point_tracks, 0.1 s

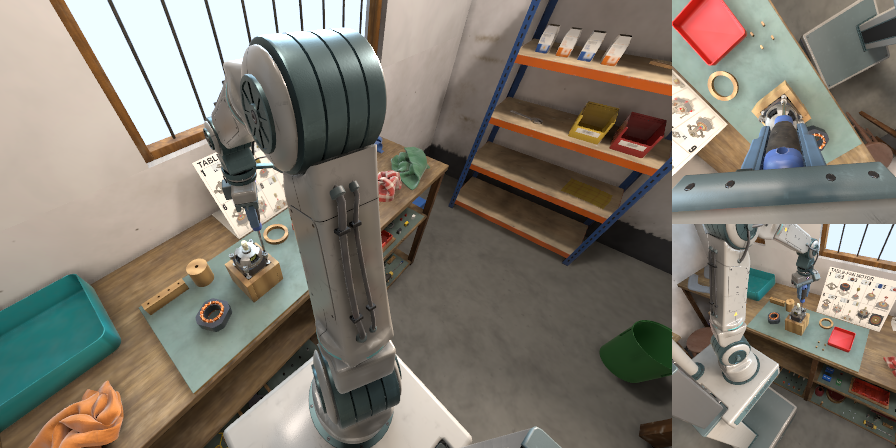R -203 -17 680, 0 69 73, 26 70 -66, 31. Base. Camera 781, 0 -68 -73
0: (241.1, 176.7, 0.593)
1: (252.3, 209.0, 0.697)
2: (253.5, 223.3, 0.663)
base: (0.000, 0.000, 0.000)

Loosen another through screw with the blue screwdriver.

0: (240.9, 177.7, 0.594)
1: (250.8, 214.4, 0.687)
2: (255.0, 218.8, 0.677)
